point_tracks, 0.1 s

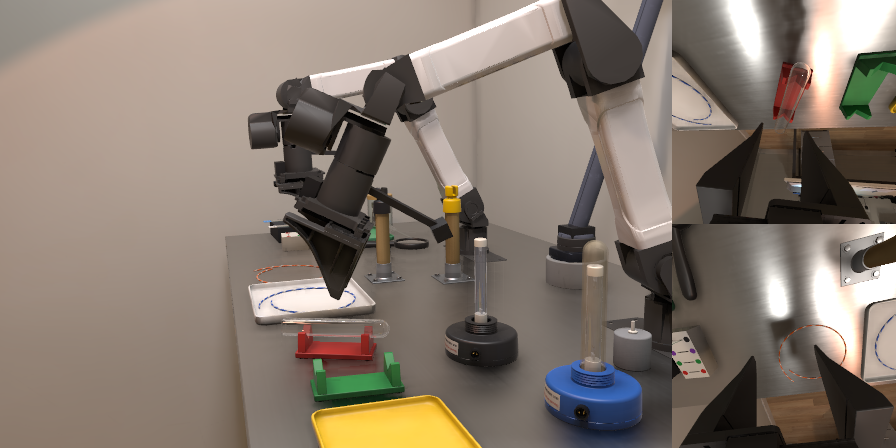R -26 -26 1259, 7 98 20, 19 18 -96, 75. L 7 77 769, -38 90 22, -17 16 -97, 52. Camera 292, -5 -99 -16
0: (318.0, 153.4, 1.235)
1: (318.6, 207.1, 1.305)
2: (326.4, 214.5, 1.213)
10: (378.1, 198.5, 0.743)
11: (335.9, 291.1, 0.734)
12: (344.9, 276.3, 0.804)

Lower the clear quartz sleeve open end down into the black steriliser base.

10: (379.0, 203.8, 0.743)
11: (336.6, 296.4, 0.735)
12: (345.9, 281.2, 0.805)
